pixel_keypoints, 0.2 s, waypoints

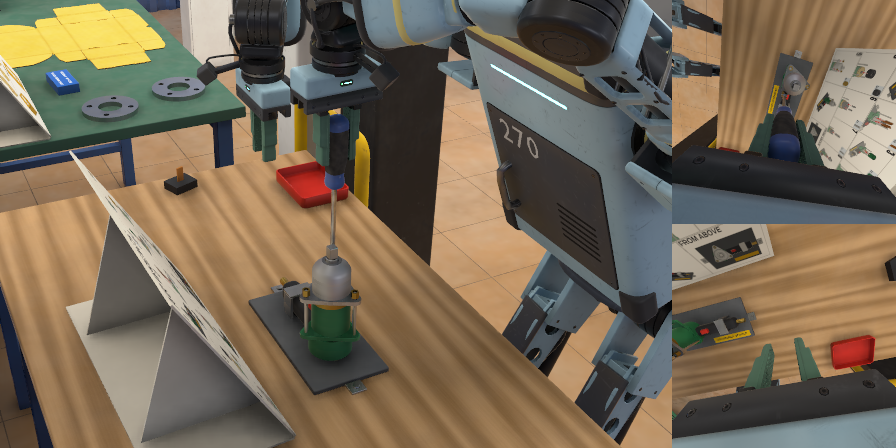R -114 -120 1435, -2 86 52, -44 -47 76, 30. L 0 -95 1198, -2 86 51, -87 24 -43, 29. Base. Camera 849, 2 -86 -51

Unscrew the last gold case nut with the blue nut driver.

R426280500 L500261498491389507506389490 B500500500
